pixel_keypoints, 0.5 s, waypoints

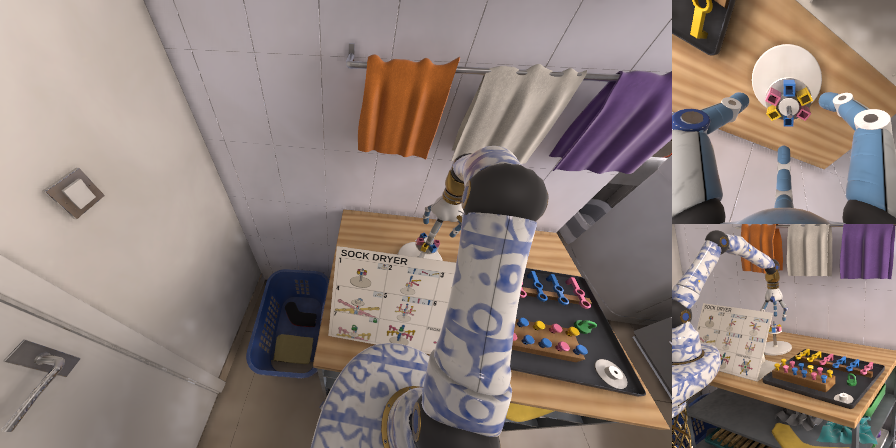R 332 26 811, -1 67 74, -99 -12 9, 89, tips 0 -52 147, 45 26 147, -46 26 147. Base. Camera 797, 0 -67 -74

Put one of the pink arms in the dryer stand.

R612471500617514499581507500t500500500i501500500m499501500 B498404500
